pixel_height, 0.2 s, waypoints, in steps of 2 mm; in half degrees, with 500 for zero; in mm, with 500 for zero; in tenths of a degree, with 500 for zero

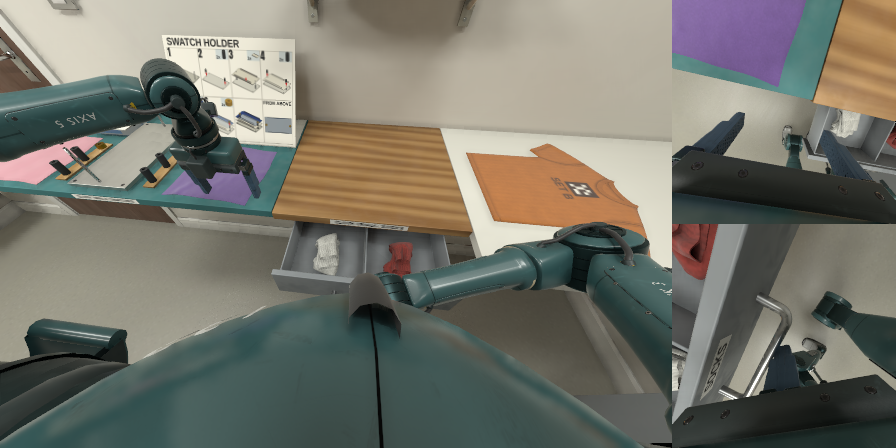R 78 532 146, 2 99 13, 55 9 -83, 0. L -231 337 366, 1 100 10, 99 0 -12, 105. Base. Camera 1282, 0 78 62, 100 0 0

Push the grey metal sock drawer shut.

R370297376516500498501 L230188472 B500500500
